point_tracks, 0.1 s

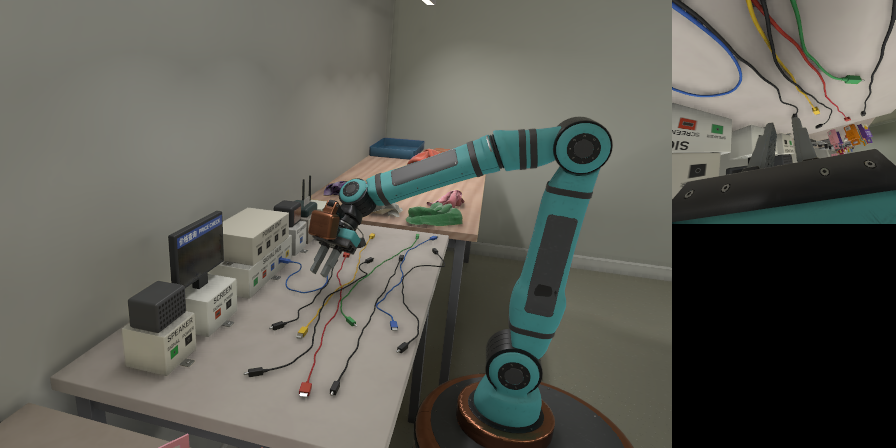R -41 117 1295, -45 84 -31, 80 22 -56, 23. Camera 602, 4 -95 -31
0: (340.0, 229.4, 1.332)
1: (312.4, 266.8, 1.307)
2: (325.6, 271.4, 1.283)

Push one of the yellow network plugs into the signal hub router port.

0: (332.9, 237.7, 1.278)
1: (307.9, 278.7, 1.242)
2: (323.4, 282.7, 1.224)
